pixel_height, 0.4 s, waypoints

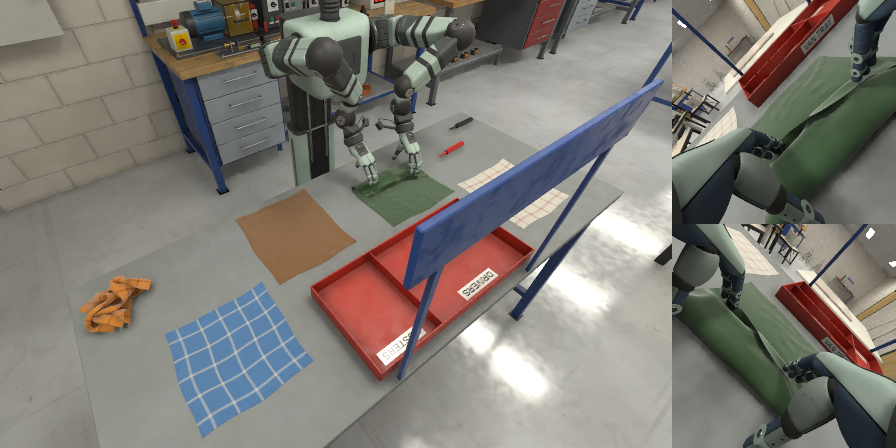R 96 726 944, 5 99 11, 57 7 -82, 81, tips 12 -11 103, 18 88 105, 3 89 106, -10 90 103. L 234 739 1008, -14 99 -1, -57 -7 82, 81, tips 12 10 103, 18 -87 105, 4 -89 105, -11 -90 102. Base. Camera 770, -1 72 69, 100 1 0

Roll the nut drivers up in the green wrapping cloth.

R364170042500500500500t500500500i500501500m500500500r500500500 L403166023500500500500t500500500i500499500m500499500r500500500
